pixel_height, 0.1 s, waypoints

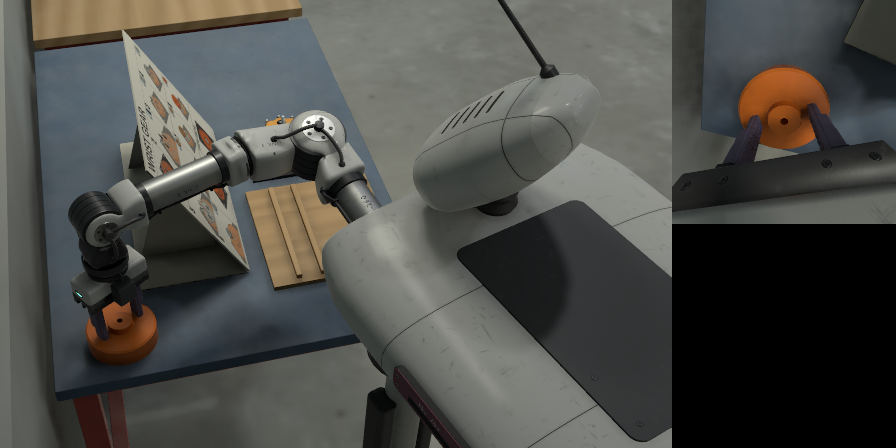R -332 1162 1010, 1 100 0, 68 -1 73, 58. Base. Camera 1208, 1 68 73, 100 -2 0

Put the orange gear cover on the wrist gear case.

R118319046500500500471 B500500500
